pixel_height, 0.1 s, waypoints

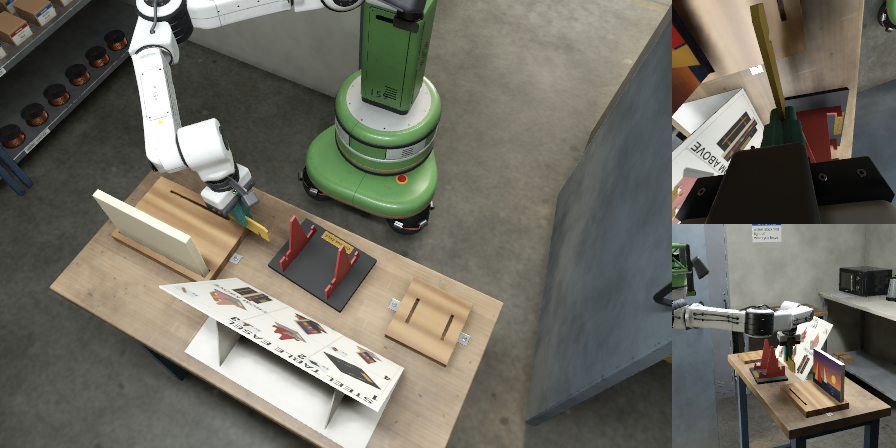R -208 949 568, 14 99 -9, 56 -1 83, 5. Base. Camera 1090, -1 87 50, 100 1 0

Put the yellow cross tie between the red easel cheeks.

R279240143500499500496 B500500500
